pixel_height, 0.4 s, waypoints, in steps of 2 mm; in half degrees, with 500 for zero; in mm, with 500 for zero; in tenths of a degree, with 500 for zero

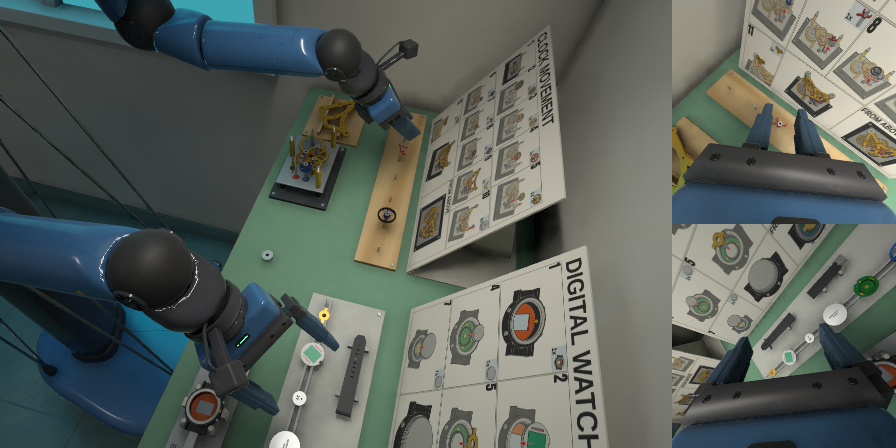R -19 535 164, 61 77 -18, -67 39 -63, 94. L 168 554 643, 65 75 17, 24 0 -97, 32. Base. Camera 1520, 4 81 59, 100 -5 0

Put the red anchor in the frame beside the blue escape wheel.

R296369493 L406134470500500500500 B500500500
